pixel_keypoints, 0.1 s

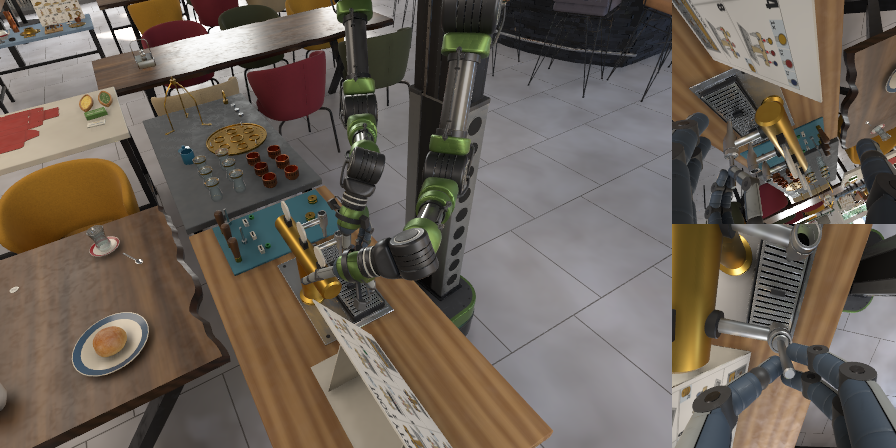R 60 58 1094, 17 67 73, 66 -63 42, 0, tips 0 -8 146, 12 11 147, -12 4 145. L 7 132 931, -29 39 87, -96 -13 -26, 126, tips 0 75 146, 12 -74 147, -12 -74 147. Base. Camera 1003, -8 -75 -66

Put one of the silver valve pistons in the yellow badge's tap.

R515490508t500505498i500493497m500499500 L520563500t500500499i500500500m500499500 B500500500
